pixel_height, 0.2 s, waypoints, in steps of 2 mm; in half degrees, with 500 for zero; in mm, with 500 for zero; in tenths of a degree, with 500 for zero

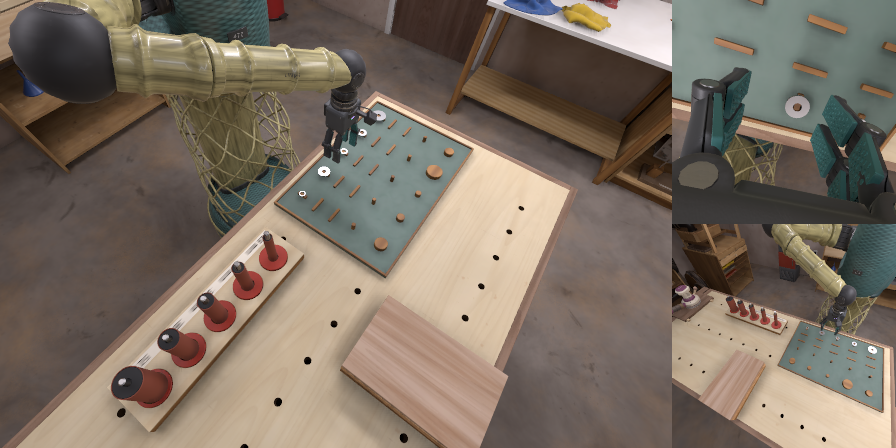R 40 675 653, 0 100 0, -58 0 -81, 68. Base. Camera 1697, 3 86 51, 100 -4 0

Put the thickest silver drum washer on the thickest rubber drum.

R348137505500500500500 B500500500
